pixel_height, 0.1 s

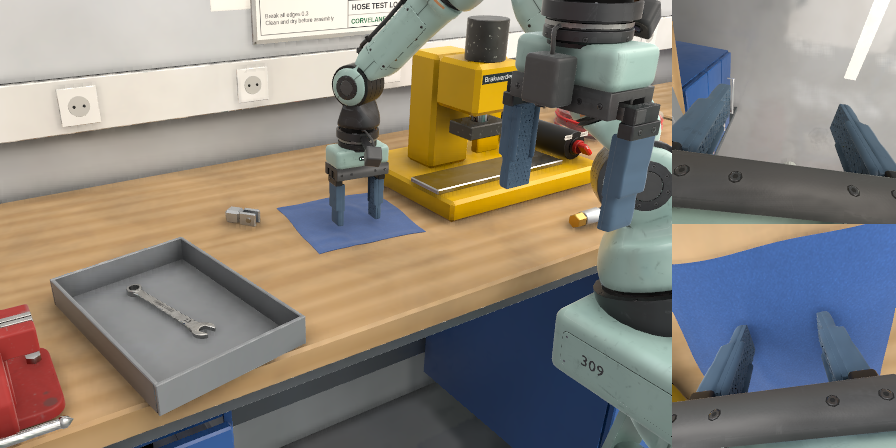R 35 446 1017, 0 100 0, -91 0 -42, 60. L 187 197 496, 0 100 0, 52 0 -86, 94. Camera 470, 0 42 91, 100 0 0

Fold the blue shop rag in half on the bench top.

R370192054500500500470 L562190273
